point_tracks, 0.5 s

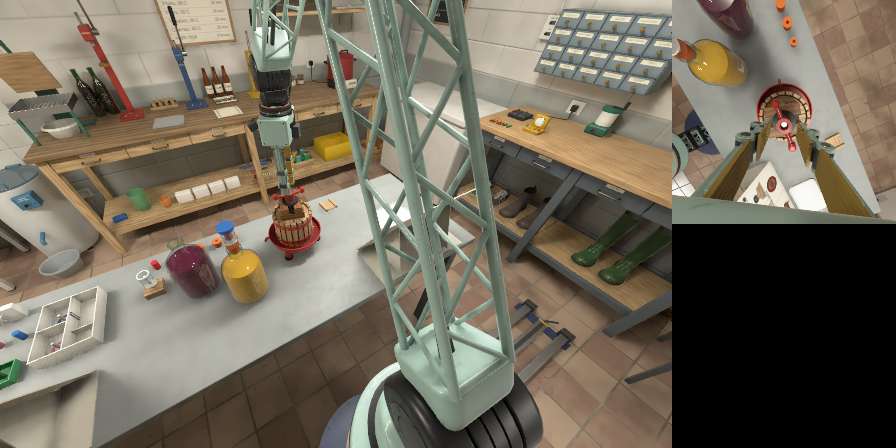R -169 -141 869, -1 73 69, 5 -69 73, 51. Camera 1588, 0 -72 -70
0: (281.3, 150.3, 0.786)
1: (284.2, 188.3, 0.843)
2: (288.1, 176.6, 0.895)

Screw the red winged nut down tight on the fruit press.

0: (281.6, 151.6, 0.788)
1: (284.5, 189.6, 0.845)
2: (288.5, 177.2, 0.898)
